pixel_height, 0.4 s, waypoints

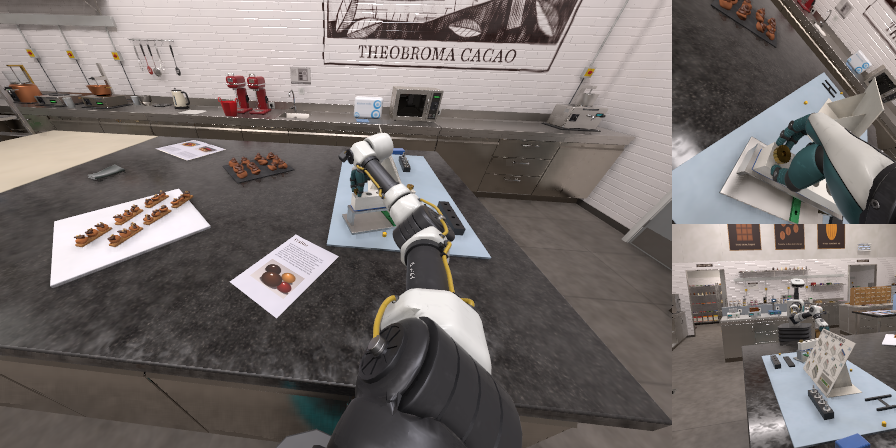R 94 395 771, 1 100 0, -23 0 97, 29, tips 15 25 124, 24 69 125, 6 70 126, -10 41 60, -22 41 54. Base. Head -58 34. Camera 564, 2 58 81, 100 -3 0

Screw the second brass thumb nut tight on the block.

R357189170500460502501t500500500i499500500m500500500r500498505l500500502 B500500500
